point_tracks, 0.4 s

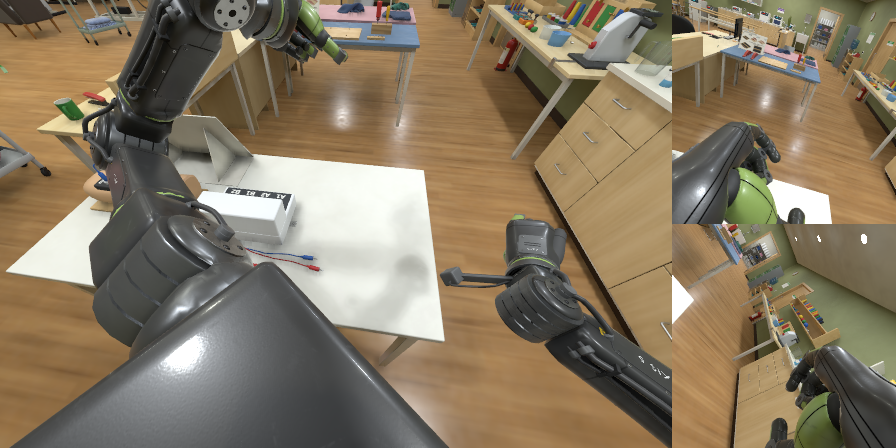R 363 48 469, 55 24 80, 20 -97 15, 18, tips 17 24 107, 17 70 107, 6 44 74, -10 41 65, -21 39 60. L 3 -302 406, 75 16 64, 30 78 -55, 34, tips 16 -12 115, 16 -78 110, 6 -44 74, -10 -40 66, -21 -39 60. Base. Head 45 52. Camera 650, 0 -61 -79
0: (521.1, 234.9, 0.373)
1: (515.2, 256.2, 0.467)
2: (516.9, 237.4, 0.472)
3: (0.017, 0.024, 0.107)
4: (0.017, 0.070, 0.107)
5: (0.006, 0.044, 0.074)
6: (-0.010, 0.041, 0.065)
7: (-0.021, 0.039, 0.060)
10: (272.9, -5.4, 0.330)
11: (341.5, 55.0, 0.391)
12: (332.0, 43.5, 0.421)
13: (0.016, -0.012, 0.115)
14: (0.016, -0.078, 0.110)
15: (0.006, -0.044, 0.074)
16: (-0.010, -0.040, 0.066)
17: (-0.021, -0.039, 0.060)
base: (0.000, 0.000, 0.000)
head: (0.787, 0.907)

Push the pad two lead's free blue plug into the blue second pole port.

0: (521.6, 235.2, 0.373)
1: (515.6, 256.5, 0.466)
2: (517.3, 237.6, 0.472)
3: (0.017, 0.023, 0.107)
6: (-0.010, 0.041, 0.066)
7: (-0.022, 0.039, 0.060)
10: (271.6, 55.6, 0.387)
11: (327.3, 105.9, 0.449)
12: (324.9, 97.9, 0.470)
13: (0.017, -0.030, 0.104)
14: (0.018, -0.063, 0.105)
15: (0.006, -0.044, 0.071)
16: (-0.010, -0.040, 0.063)
17: (-0.021, -0.040, 0.058)
head: (0.785, 0.907)
